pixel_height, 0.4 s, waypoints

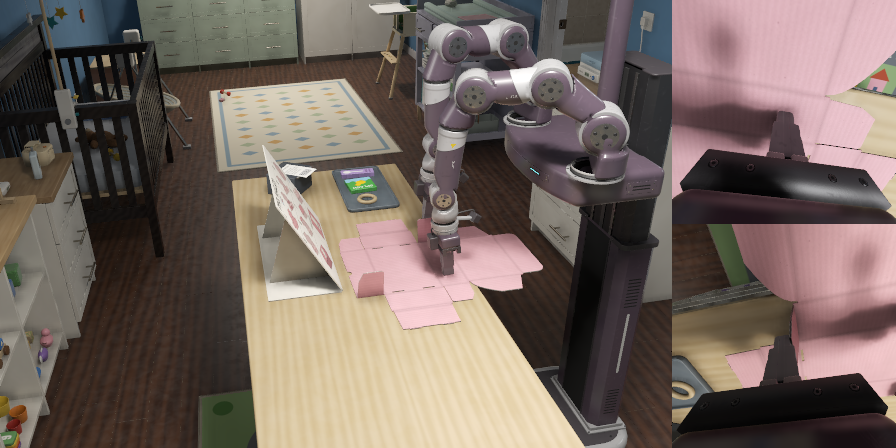R 229 894 1718, -8 100 -1, 17 1 -99, 0. L 260 945 1516, 10 100 1, 18 0 -98, 0. Base. Camera 961, -2 47 89, 100 4 0

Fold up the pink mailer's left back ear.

R430230051503500479500 L447271009500500499500 B500500500
